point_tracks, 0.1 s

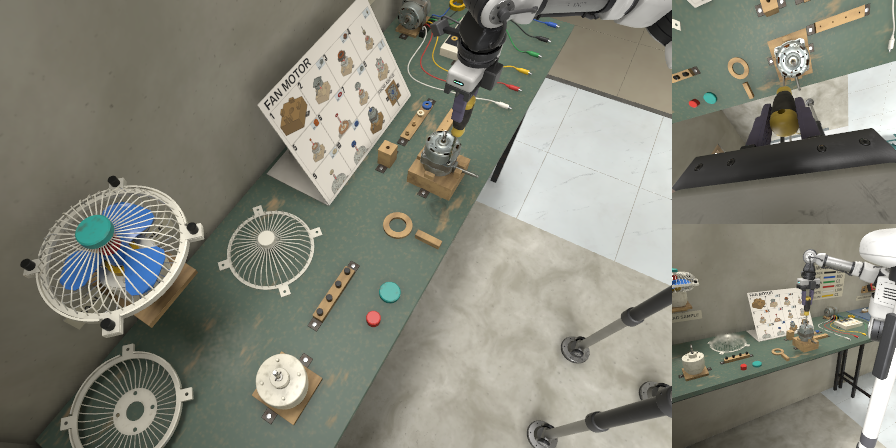R 242 -220 846, 6 50 86, 59 -72 37, 31. Base. Camera 913, -6 -50 -87
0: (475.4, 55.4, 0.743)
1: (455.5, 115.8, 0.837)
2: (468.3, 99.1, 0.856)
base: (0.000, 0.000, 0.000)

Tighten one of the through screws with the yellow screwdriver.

0: (475.0, 55.2, 0.743)
1: (462.9, 115.0, 0.837)
2: (461.2, 98.9, 0.857)
